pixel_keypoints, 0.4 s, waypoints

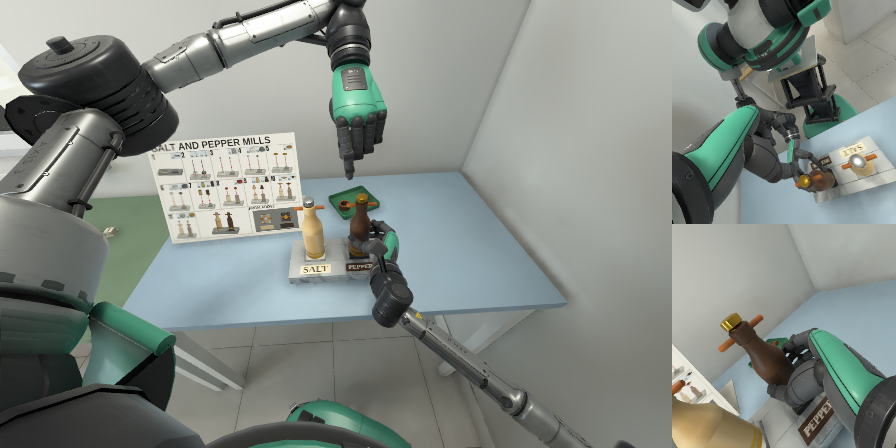R 68 22 573, -55 -27 79, 79 -49 38, 45, tips 18 16 124, 24 76 126, 4 75 125, -12 71 121, -27 84 111. L 18 -108 389, 3 71 70, -13 -69 71, 32, tips 15 -14 124, 15 -80 126, 6 -44 74, -10 -40 66, -22 -39 59. Base. Head 21 40. Camera 529, -3 -72 -70

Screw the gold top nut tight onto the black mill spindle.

R560541514518523518532508508t499549480i497470491m500486496r499495499l499503500 L509287505507396499512416509t500500500i500500500m500500500r500500500l500500500 B500500500 E500500
